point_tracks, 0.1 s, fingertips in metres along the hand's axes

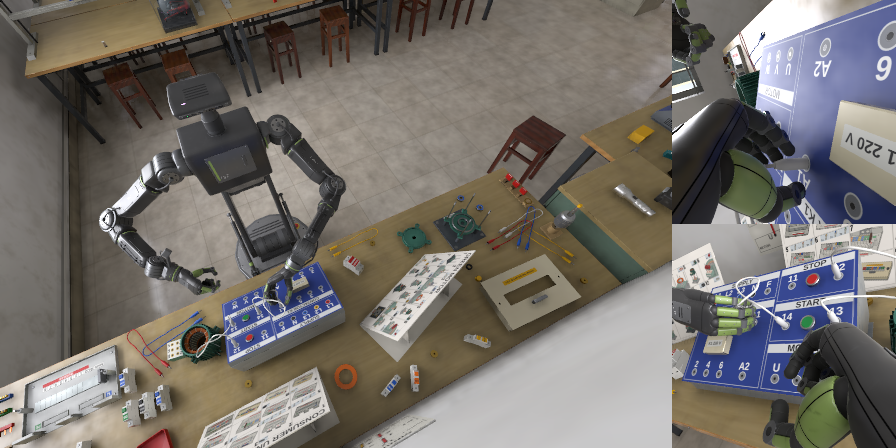R -442 204 1156, 80 -9 60, 46 74 -50, 12, tips 17 28 107, 18 66 108, 6 43 74, -10 41 66, -21 39 60. L -203 285 1126, 3 100 6, 97 -2 -25, 26, tips 15 -26 124, 21 -67 125, 4 -67 125, -12 -70 121, -27 -71 109. Base. Camera 2018, -4 -51 -86
0: (184.3, 283.3, 1.084)
1: (217.7, 273.2, 1.164)
2: (219.9, 280.1, 1.148)
3 thumb: (0.017, 0.028, 0.107)
4 index: (0.018, 0.066, 0.108)
5 middle: (0.006, 0.043, 0.074)
6 ring: (-0.010, 0.041, 0.066)
7 little: (-0.021, 0.039, 0.060)
10: (278.5, 267.9, 1.119)
11: (285.8, 300.2, 1.120)
12: (274.3, 299.6, 1.132)
13 thumb: (0.015, -0.026, 0.124)
14 index: (0.021, -0.067, 0.125)
15 middle: (0.004, -0.067, 0.125)
16 ring: (-0.012, -0.070, 0.121)
17 little: (-0.027, -0.071, 0.109)
base: (0.000, 0.000, 0.000)

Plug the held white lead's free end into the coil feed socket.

0: (184.3, 283.4, 1.084)
1: (217.7, 273.3, 1.164)
2: (219.9, 280.2, 1.148)
3 thumb: (0.017, 0.027, 0.107)
4 index: (0.018, 0.066, 0.107)
7 little: (-0.021, 0.039, 0.059)
10: (278.4, 266.2, 1.121)
11: (285.6, 298.5, 1.123)
12: (274.3, 298.0, 1.134)
13 thumb: (0.015, -0.027, 0.124)
14 index: (0.021, -0.068, 0.125)
15 middle: (0.004, -0.067, 0.126)
16 ring: (-0.012, -0.072, 0.121)
17 little: (-0.026, -0.072, 0.109)
